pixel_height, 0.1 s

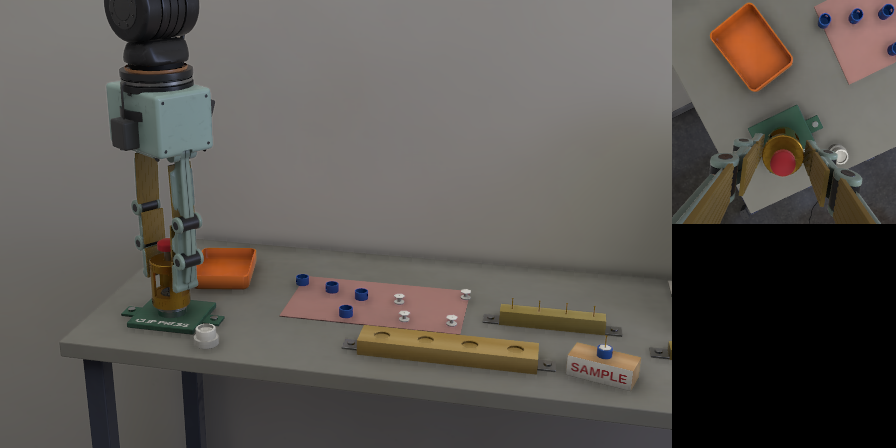R -221 466 1126, 0 100 0, 68 0 -73, 58. Camera 544, 0 34 94, 100 0 0

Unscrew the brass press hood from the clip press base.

R168264078500542500501
